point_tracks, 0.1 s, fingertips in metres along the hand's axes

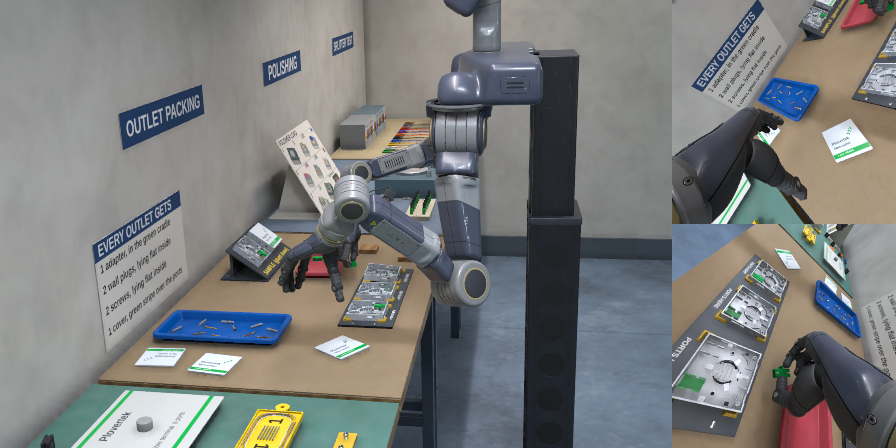R 37 106 2180, 5 93 36, -35 35 -87, 6, tips 18 31 107, 18 61 109, 6 44 66, -10 42 59, -21 41 54. L -37 132 1672, 5 96 28, 75 15 -64, 96, tips 15 12 123, 21 -106 124, 4 -106 125, -13 -107 122, -28 -104 102. Base. Camera 756, -4 -96 -28
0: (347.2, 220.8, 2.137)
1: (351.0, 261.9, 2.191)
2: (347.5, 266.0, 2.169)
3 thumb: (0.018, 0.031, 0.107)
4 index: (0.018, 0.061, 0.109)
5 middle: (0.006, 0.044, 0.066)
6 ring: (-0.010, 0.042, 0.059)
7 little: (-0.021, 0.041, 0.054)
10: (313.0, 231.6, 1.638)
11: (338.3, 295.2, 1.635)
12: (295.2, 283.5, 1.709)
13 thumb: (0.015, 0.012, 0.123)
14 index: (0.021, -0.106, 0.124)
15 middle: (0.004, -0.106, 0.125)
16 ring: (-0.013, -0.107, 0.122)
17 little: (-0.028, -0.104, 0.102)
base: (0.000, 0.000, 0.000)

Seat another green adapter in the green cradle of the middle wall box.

0: (360.8, 225.5, 2.094)
1: (365.4, 267.1, 2.148)
2: (361.9, 270.3, 2.132)
3 thumb: (0.018, 0.034, 0.105)
4 index: (0.018, 0.058, 0.107)
6 ring: (-0.010, 0.041, 0.060)
10: (312.8, 231.7, 1.639)
11: (338.1, 295.3, 1.635)
12: (295.0, 283.6, 1.709)
